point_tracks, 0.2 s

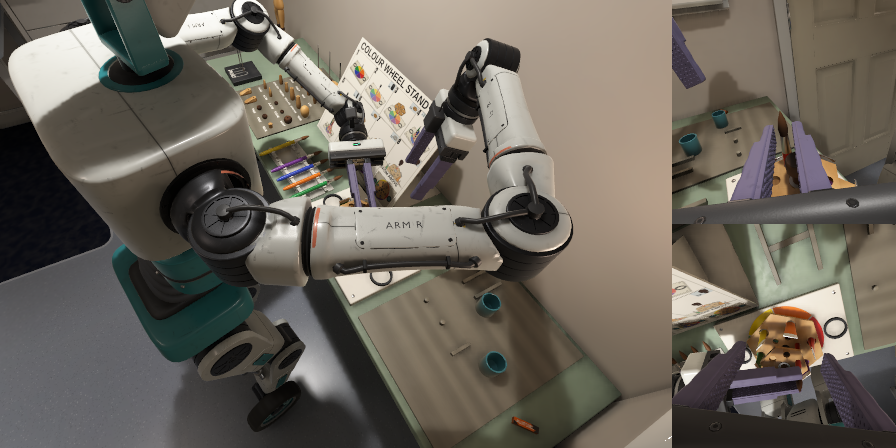R 166 -102 750, -28 55 78, -1 82 -58, 90. L 66 -36 794, 13 91 -38, -99 10 -10, 20. Base. Camera 787, 2 -58 -82
0: (444.3, 131.4, 0.656)
1: (411.4, 155.9, 0.782)
2: (417.6, 194.8, 0.719)
10: (356.7, 160.7, 0.840)
11: (355.8, 207.4, 0.792)
12: (373.7, 205.8, 0.796)
base: (0.000, 0.000, 0.000)

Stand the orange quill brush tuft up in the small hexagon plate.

0: (444.3, 131.4, 0.656)
1: (411.4, 155.8, 0.782)
2: (417.7, 194.7, 0.719)
10: (355.1, 152.8, 0.847)
11: (354.1, 199.4, 0.802)
12: (371.7, 197.7, 0.806)
